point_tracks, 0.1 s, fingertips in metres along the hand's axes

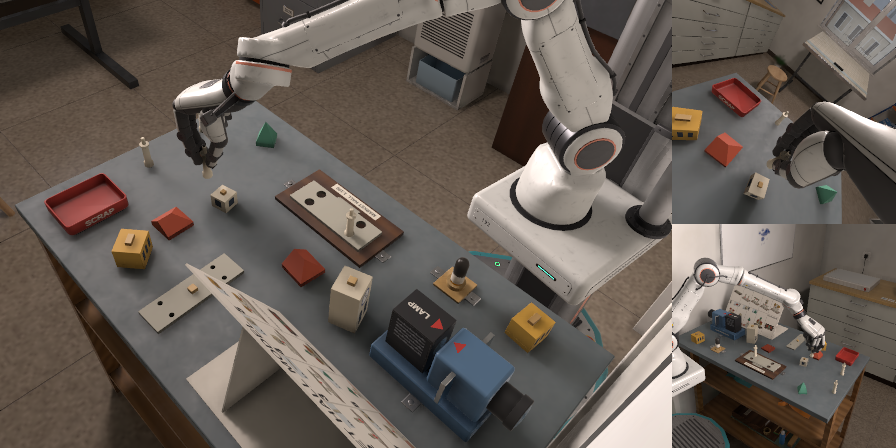R -255 -133 1103, -9 67 73, -80 -49 35, 3, tips 22 53 176, 33 77 178, 9 77 178, -14 59 81, -31 59 73. Camera 849, 6 -68 -73
0: (199.7, 104.3, 1.015)
1: (209.1, 157.7, 1.099)
2: (200.7, 152.5, 1.107)
3 thumb: (0.022, 0.053, 0.176)
4 index: (0.033, 0.077, 0.178)
5 middle: (0.009, 0.077, 0.178)
6 ring: (-0.014, 0.059, 0.081)
7 little: (-0.031, 0.059, 0.073)

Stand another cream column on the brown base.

0: (229.3, 105.4, 1.014)
1: (236.0, 158.4, 1.098)
2: (228.2, 154.0, 1.105)
3 thumb: (0.023, 0.065, 0.172)
4 index: (0.032, 0.071, 0.176)
5 middle: (0.009, 0.070, 0.175)
6 ring: (-0.015, 0.060, 0.079)
